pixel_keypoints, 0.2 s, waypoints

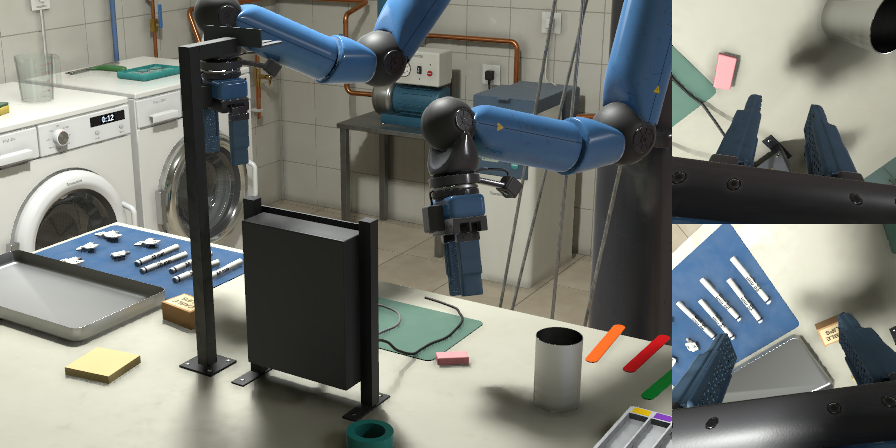R -183 -120 1767, 2 95 31, 53 25 -81, 94. L 176 85 1465, 10 99 -3, 20 -5 -98, 41. Base. Camera 662, -2 -95 -31

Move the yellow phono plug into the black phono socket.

R386281500375379500406399500 L607468514619590502616598493 B500500500
